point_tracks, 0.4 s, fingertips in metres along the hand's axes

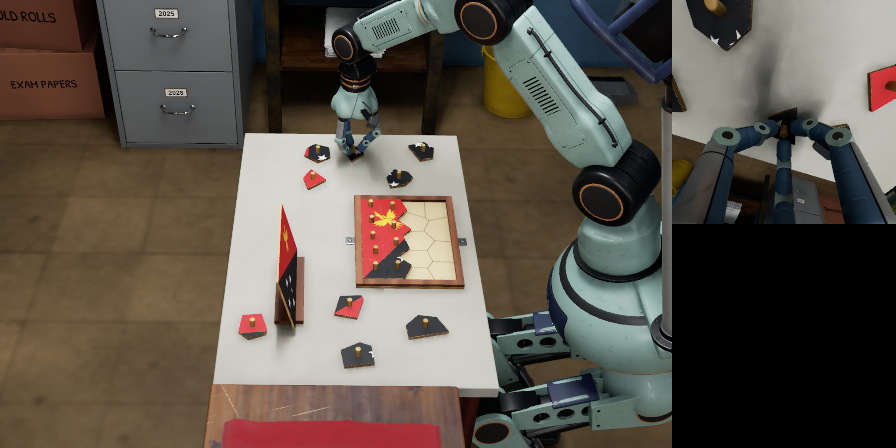R 37 -169 1948, -1 75 66, -99 -9 9, 17, tips 0 -16 146, 14 8 146, -14 8 146. Base. Camera 1178, 1 -75 -66
0: (353.8, 96.3, 1.869)
1: (360.9, 144.5, 1.946)
2: (343.7, 143.0, 1.950)
3 thumb: (0.000, -0.016, 0.146)
4 index: (0.014, 0.008, 0.146)
5 middle: (-0.014, 0.008, 0.146)
base: (0.000, 0.000, 0.000)

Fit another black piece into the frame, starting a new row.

0: (353.9, 97.5, 1.870)
1: (359.5, 145.5, 1.948)
2: (345.2, 144.2, 1.951)
3 thumb: (0.000, -0.012, 0.146)
4 index: (0.010, 0.006, 0.146)
5 middle: (-0.010, 0.006, 0.146)
